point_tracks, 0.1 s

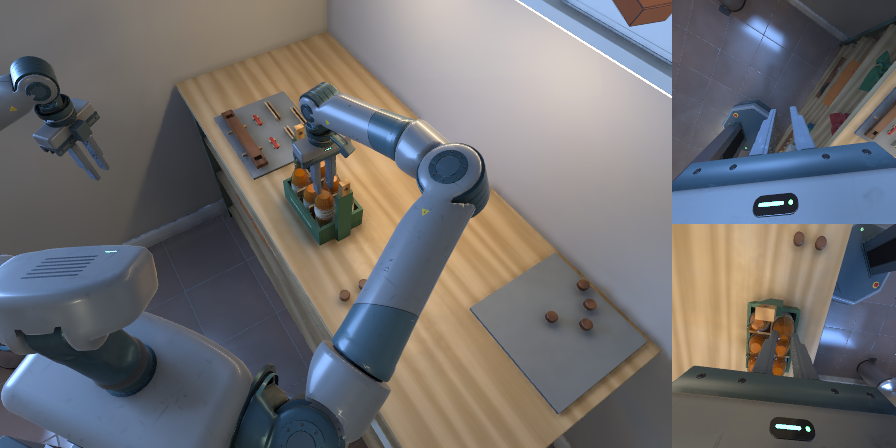R -31 -98 1063, 0 56 83, -85 43 -30, 25. L -580 -132 1020, 0 56 83, 35 -78 52, 24. Base. Camera 1034, 0 -56 -83
0: (321.6, 151.2, 0.963)
1: (330.1, 180.8, 1.069)
2: (315.0, 187.9, 1.056)
10: (71.7, 132.6, 0.921)
11: (103.0, 162.5, 1.032)
12: (91.4, 175.2, 1.009)
base: (0.000, 0.000, 0.000)

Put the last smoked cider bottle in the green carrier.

0: (321.8, 160.5, 0.989)
1: (326.0, 190.5, 1.091)
2: (319.3, 193.6, 1.085)
10: (71.5, 132.6, 0.921)
11: (102.9, 162.6, 1.032)
12: (91.3, 175.3, 1.009)
